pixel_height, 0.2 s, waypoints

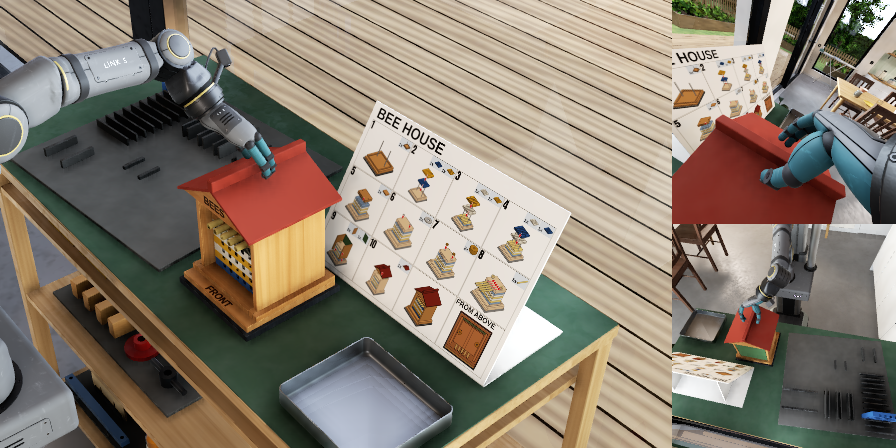R -117 875 1317, 29 93 24, 64 0 -77, 45, tips 13 10 105, 18 68 106, 4 68 105. Base. Camera 1131, 0 60 80, 100 -1 0

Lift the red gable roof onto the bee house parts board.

R256160256500500500488t500504500i500495500m500496500 B500500500
